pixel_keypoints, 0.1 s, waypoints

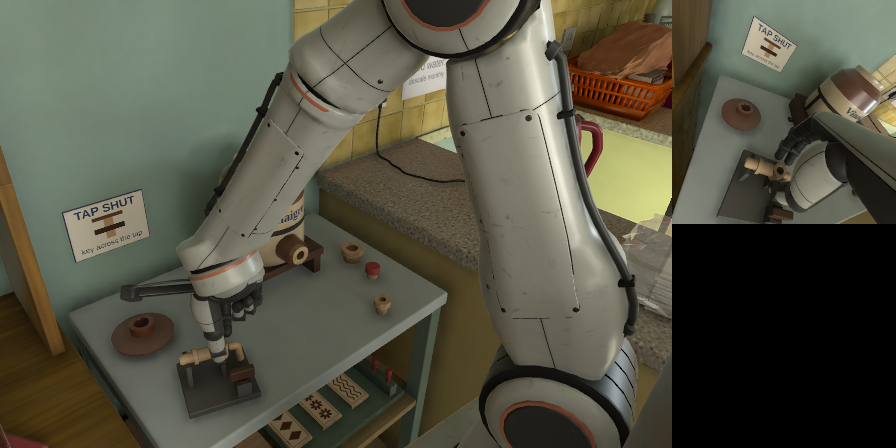R -195 192 864, -4 86 51, -20 -51 84, 37, tips 22 37 177, 34 94 178, 9 96 178, -14 57 93, -30 55 84. Base. Camera 699, 4 -86 -52

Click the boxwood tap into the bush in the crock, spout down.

R377588502383689507382659498t500505500i500494500m500495500r500500500l500500500 B500500500
